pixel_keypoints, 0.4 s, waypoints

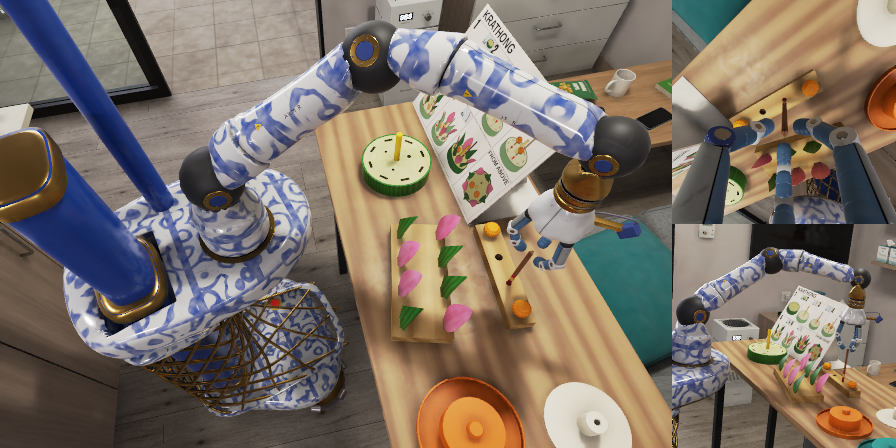R 345 43 702, 4 54 84, -80 52 -29, 26, tips 0 -21 147, 18 10 147, -18 11 147. Base. Camera 795, -4 -54 -84

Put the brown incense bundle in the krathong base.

R712512583695551572676574571t500500500i500500500m500500500 B500500500
